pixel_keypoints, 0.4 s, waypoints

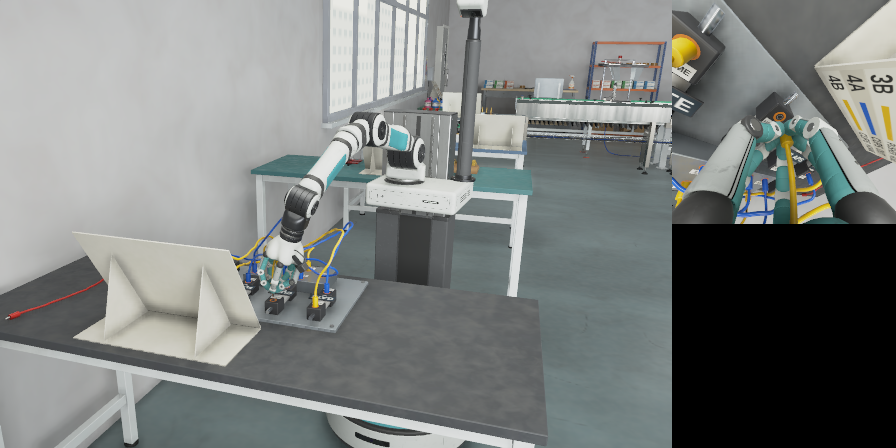R -165 166 1506, -31 88 35, -87 -41 26, 10, tips 0 -11 145, 11 -4 146, 9 11 145, -9 11 145, -11 -3 145. Base. Camera 1499, 1 -96 -29

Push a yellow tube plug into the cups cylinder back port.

R449543505443606504432597505t500521485i467511472m481475476r519474475l530510474 B500500500
